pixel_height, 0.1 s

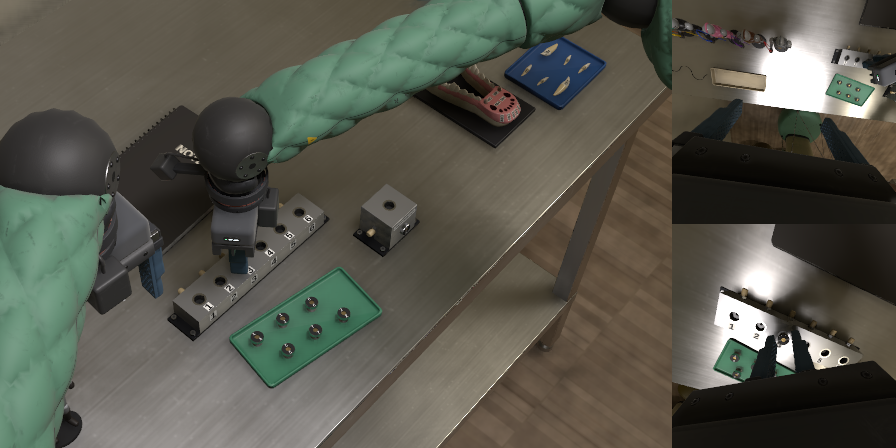R -74 1098 771, 0 100 0, 6 0 100, 22. L -178 841 515, 0 100 0, 72 0 70, 110. Camera 1147, 3 80 60, 100 -4 0

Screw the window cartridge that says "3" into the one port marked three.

R240253048500489500478 L096321306500500500500
